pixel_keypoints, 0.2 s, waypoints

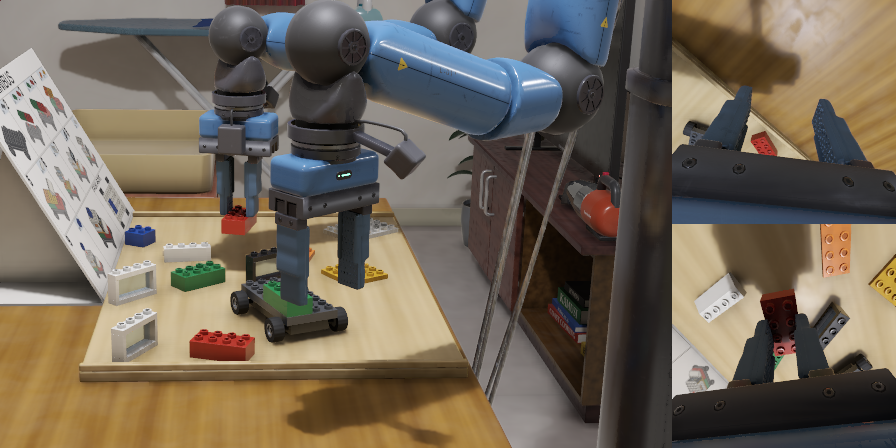R -128 -25 1484, -2 96 28, 98 7 -17, 24. L -12 54 1053, -2 96 27, -73 17 -66, 62. Base. Camera 482, 2 -96 -27

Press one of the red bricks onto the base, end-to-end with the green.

R411348464397485461423485467 L489398500 B500500500
